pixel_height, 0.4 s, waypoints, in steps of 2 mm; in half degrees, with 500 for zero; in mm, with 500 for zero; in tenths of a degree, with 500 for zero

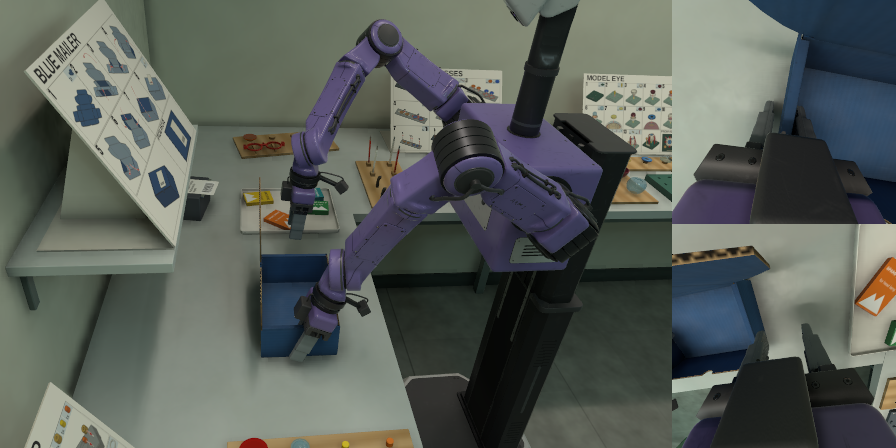R -43 721 1084, -12 99 -1, -12 -1 99, 49. L -17 820 790, -40 91 -11, -13 6 99, 30. Base. Camera 1661, 4 54 84, 100 -8 0

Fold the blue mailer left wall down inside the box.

R289205467499525495520 L297334440507499486500 B500500500
